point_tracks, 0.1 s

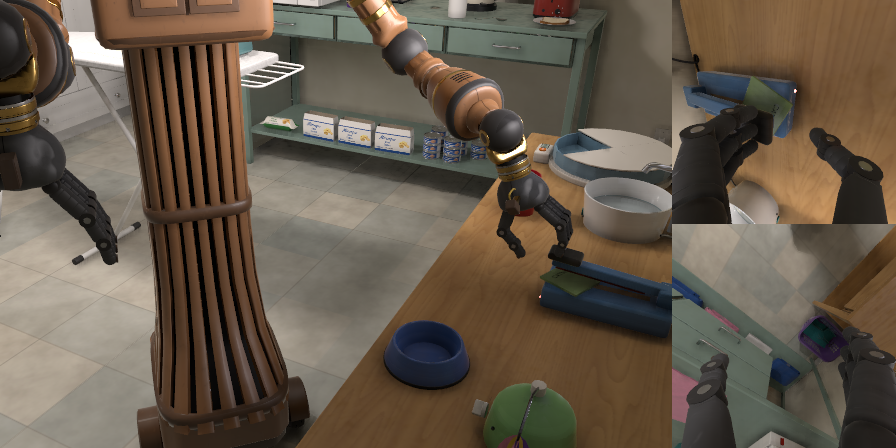R -330 30 724, 0 89 47, 95 -14 27, 126, tips 0 -75 145, 23 74 147, 0 74 147, -23 74 147. L 381 42 1217, 37 90 24, -80 17 58, 60, tips 0 39 145, 23 -38 146, 0 -38 146, -23 -38 146. Camera 1403, 0 -89 -47
0: (13.9, 149.2, 0.669)
1: (-34.1, 260.5, 0.705)
2: (107.3, 240.8, 0.744)
3: (0.000, -0.075, 0.145)
4: (0.023, 0.074, 0.147)
5: (0.000, 0.074, 0.147)
6: (-0.023, 0.074, 0.147)
10: (519.4, 187.2, 1.188)
11: (518.2, 248.8, 1.240)
12: (560.1, 242.2, 1.194)
13: (0.000, 0.039, 0.145)
14: (0.023, -0.038, 0.146)
15: (0.000, -0.038, 0.146)
16: (-0.023, -0.038, 0.146)

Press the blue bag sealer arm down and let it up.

0: (13.8, 149.1, 0.669)
1: (-34.1, 260.4, 0.705)
2: (107.2, 240.7, 0.744)
10: (518.8, 189.5, 1.191)
11: (517.6, 250.8, 1.243)
12: (559.2, 244.5, 1.197)
13: (0.000, 0.040, 0.145)
14: (0.023, -0.039, 0.146)
